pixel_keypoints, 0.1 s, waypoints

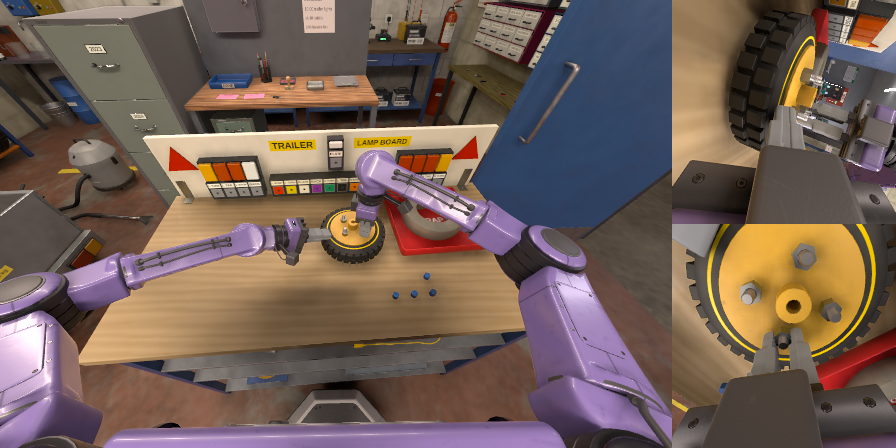R 86 17 648, 0 67 75, 31 -71 63, 16. L -30 29 650, 85 -4 53, 33 -74 -59, 0. Base. Head -1 48. Camera 569, 0 -67 -74

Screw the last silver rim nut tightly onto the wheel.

R531463498523510514530509482 L450519507491510504488520511 B500500500 E499498
